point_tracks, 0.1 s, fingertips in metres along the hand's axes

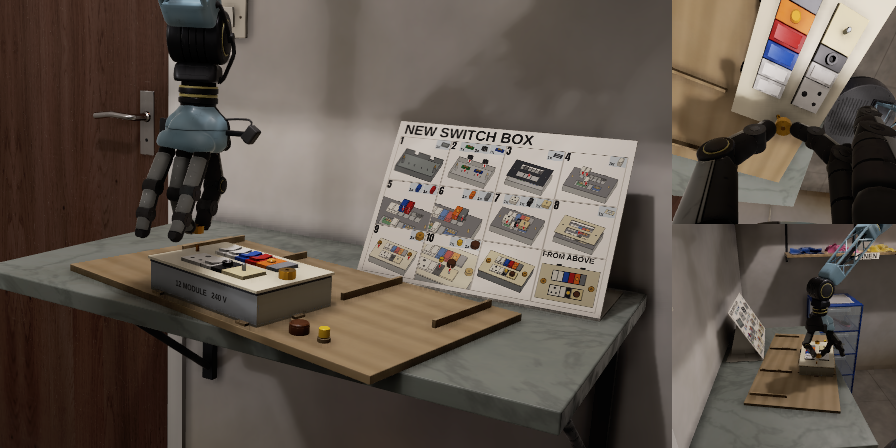R -219 -9 1258, -6 98 18, -37 15 -92, 18, tips 0 -23 175, 30 103 173, 0 18 177, -30 96 176. Camera 374, 4 -98 -20
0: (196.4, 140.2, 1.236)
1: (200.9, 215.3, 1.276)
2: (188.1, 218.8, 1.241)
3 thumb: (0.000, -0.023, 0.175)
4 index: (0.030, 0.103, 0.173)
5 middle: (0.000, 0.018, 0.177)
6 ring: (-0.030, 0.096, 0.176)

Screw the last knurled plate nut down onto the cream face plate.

0: (192.3, 142.7, 1.246)
1: (193.8, 217.9, 1.278)
2: (187.7, 220.1, 1.257)
3 thumb: (0.000, -0.014, 0.173)
4 index: (0.030, 0.108, 0.170)
5 middle: (0.000, 0.006, 0.172)
